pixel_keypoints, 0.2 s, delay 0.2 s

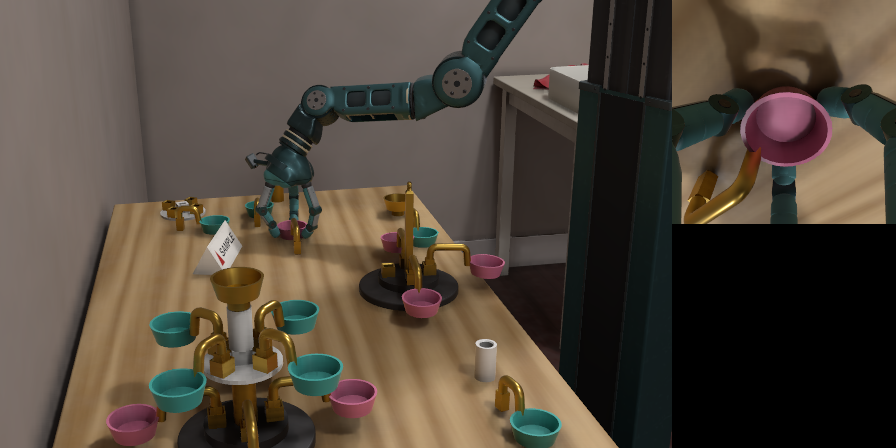R -87 6 1701, 2 94 34, 90 -16 40, 50, tips 0 -32 153, 30 17 153, -30 17 153. Base. Camera 598, -2 -94 -34

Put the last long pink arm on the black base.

R452414500442506502467499498t500516493i479488490m519489490 B500500500
